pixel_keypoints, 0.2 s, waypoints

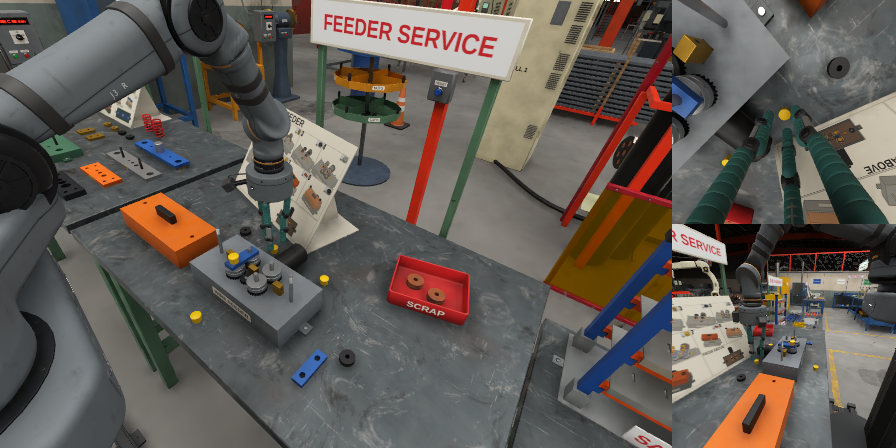R -157 38 805, -7 80 59, -79 -40 45, 32. Base. Camera 1385, 7 -80 -60

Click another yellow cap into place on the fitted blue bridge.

R435461500444527500430514501 B500500500
